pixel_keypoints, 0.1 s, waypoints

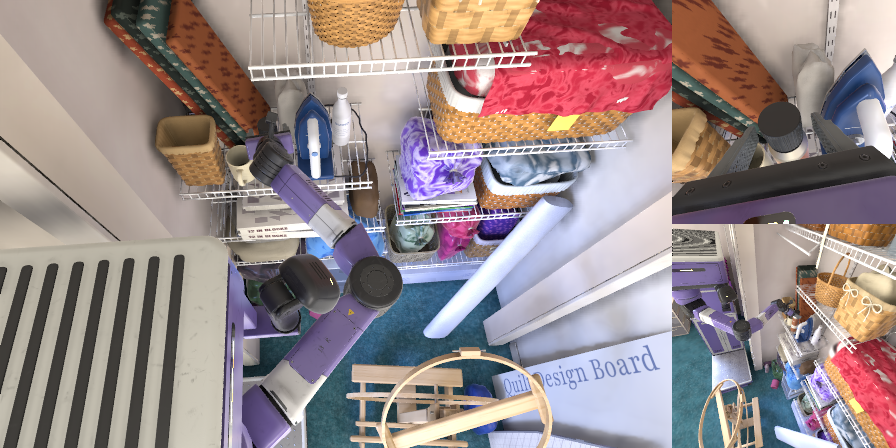R -183 -251 1114, -17 -47 87, 98 -18 9, 80. Camera 2153, 1 -44 -90

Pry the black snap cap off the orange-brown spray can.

R432380501414364502450356501
